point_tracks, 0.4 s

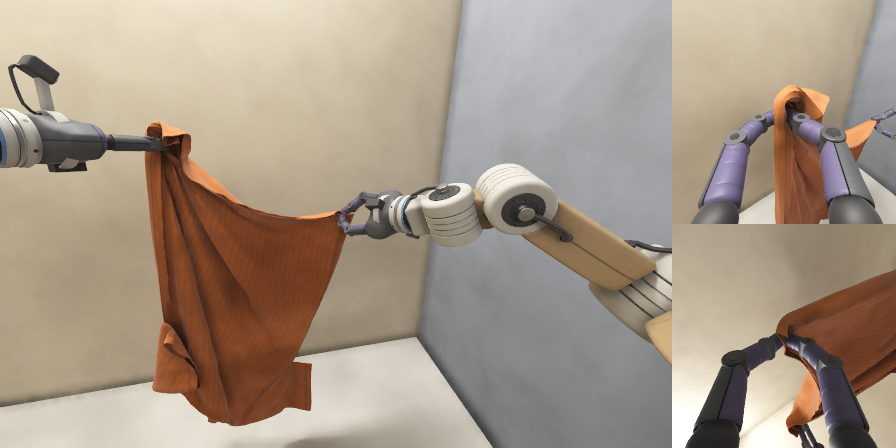R 21 -21 534, -58 -3 82, -40 88 -25, 0, tips 0 -6 147, 0 8 148. L -295 -130 413, 31 -25 92, 95 11 -30, 0, tips 0 7 147, 0 -10 148. Base. Head -14 18. Camera 1635, 0 -95 -32
0: (386.9, 213.3, 0.436)
1: (346.6, 209.1, 0.537)
2: (342.9, 217.3, 0.532)
3: (0.000, -0.006, 0.147)
4: (0.000, 0.008, 0.148)
10: (57.8, 139.8, 0.303)
11: (159.2, 143.9, 0.410)
12: (150.2, 143.7, 0.416)
13: (0.000, 0.007, 0.147)
14: (0.000, -0.010, 0.148)
base: (0.000, 0.000, 0.000)
head: (-0.250, 0.321)

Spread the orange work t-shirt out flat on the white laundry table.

0: (401.4, 179.9, 0.420)
1: (357.4, 186.8, 0.522)
2: (355.2, 195.7, 0.518)
3: (0.000, 0.029, 0.120)
4: (0.000, -0.041, 0.105)
10: (53.4, 148.8, 0.302)
11: (157.7, 154.4, 0.409)
12: (148.9, 154.1, 0.416)
13: (0.000, -0.030, 0.121)
14: (0.000, 0.040, 0.106)
